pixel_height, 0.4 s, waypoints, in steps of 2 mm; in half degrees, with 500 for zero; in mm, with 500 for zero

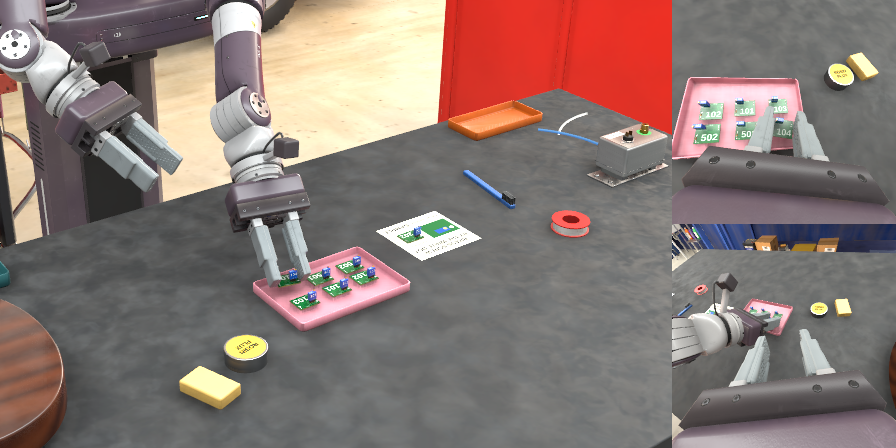R -207 563 1174, 77 53 -35, -42 1 -91, 44. L -48 692 1149, 30 65 -70, -92 0 -40, 29. Camera 1585, 1 48 88, 100 -2 0

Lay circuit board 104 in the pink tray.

R157168511 L287279441500500500471
